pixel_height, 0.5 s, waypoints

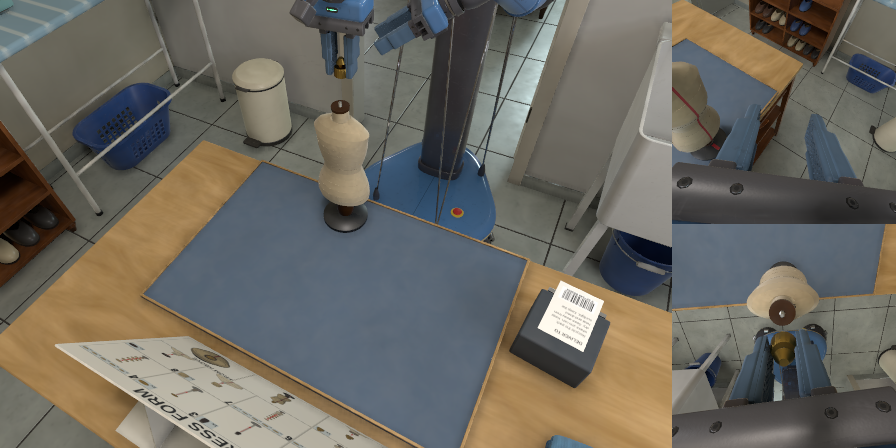R -12 440 688, 0 100 0, -92 0 39, 25. L 68 483 843, -84 54 5, 7 0 100, 46. Base. Camera 821, -4 78 63, 100 5 0

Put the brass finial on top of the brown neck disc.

R341075363500500500490 L382039337500500500500 B500500500
